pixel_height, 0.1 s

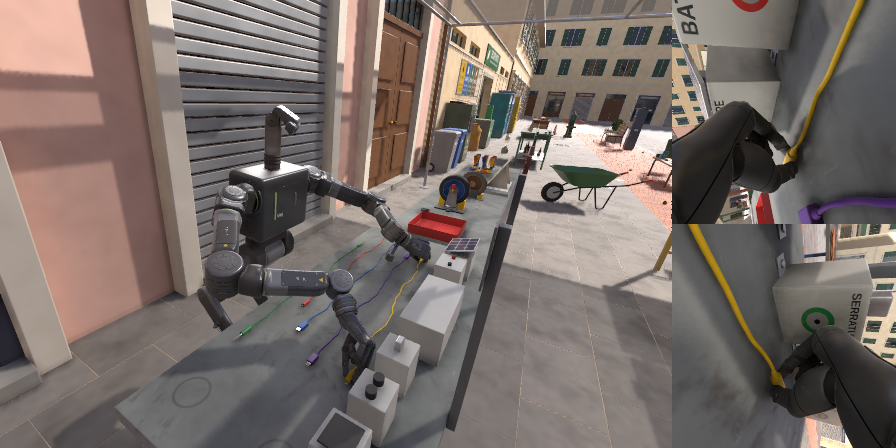R 72 640 598, -31 73 -61, 89 -1 -47, 1, tips 15 35 124, 16 59 126, 6 43 72, -10 40 64, -21 39 58. L 397 640 1211, 32 73 60, -88 0 47, 1, tips 15 -35 124, 16 -58 126, 6 -44 73, -10 -40 64, -21 -39 58. Base. Camera 653, 2 38 93, 100 -5 0

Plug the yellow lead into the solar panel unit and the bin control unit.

R349373011501500501499t502518494i504479492m500500497r500500497l500500498 L420259012500500501499t502480493i504521491m500500497r500500497l501500497 B500500500
